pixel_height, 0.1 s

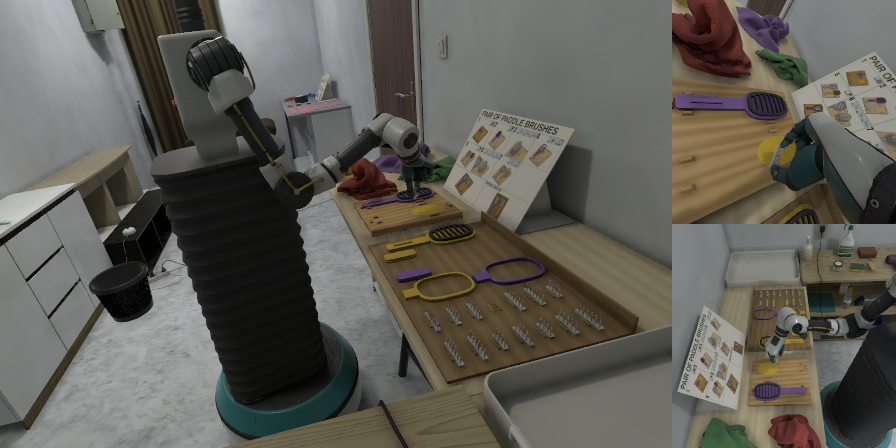R 181 423 1064, 0 100 -1, 52 0 86, 17, tips 15 25 124, 15 69 126, 7 45 62, -10 43 56, -22 42 51. Base. Camera 525, -6 42 90, 99 14 0

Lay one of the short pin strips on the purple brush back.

R407183102501459500485t501514497i502486496m500499501r500500500l500500500 B500500500
